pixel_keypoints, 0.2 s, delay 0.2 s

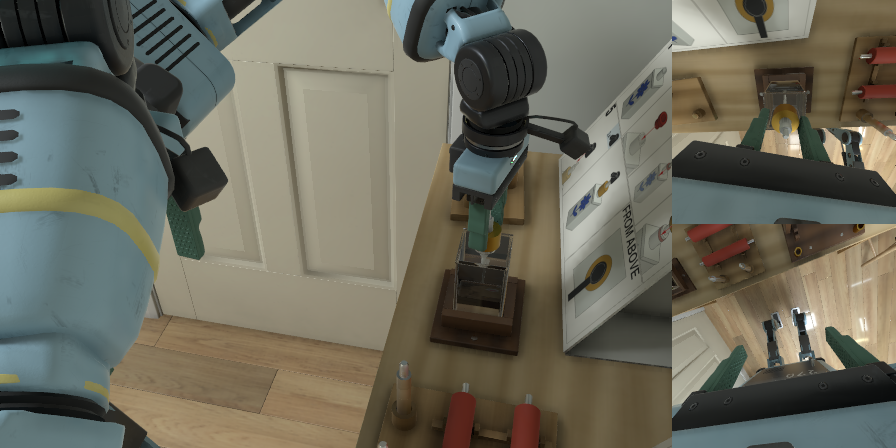R -135 51 505, 6 77 63, -37 61 -70, 110. L 180 4 857, 7 77 63, -51 57 -64, 41. Base. Camera 704, -6 -77 -64

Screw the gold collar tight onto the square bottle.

R263396500 L655378500641520506655488494 B500500500
